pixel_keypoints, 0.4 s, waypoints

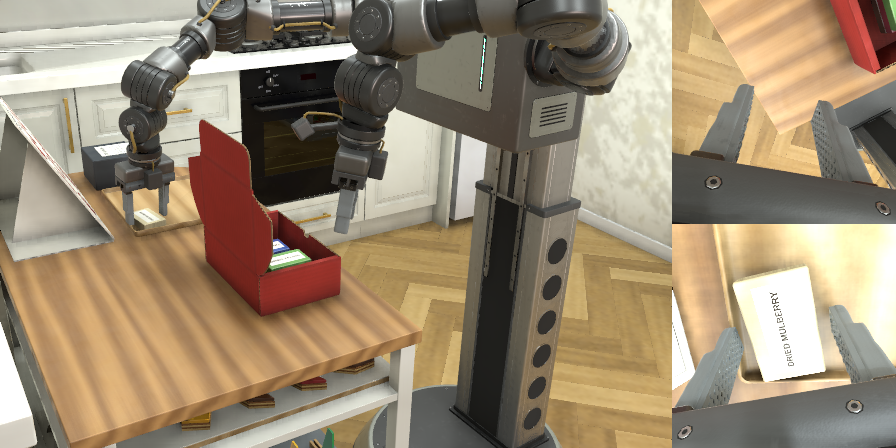R -398 -22 1585, -9 87 49, 76 -25 60, 66. L 14 -10 1144, -16 89 43, 17 -41 90, 45. Base. Camera 657, 1 -91 -41

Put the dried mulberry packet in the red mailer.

R309405500298488505323478495 L521378500 B500500500
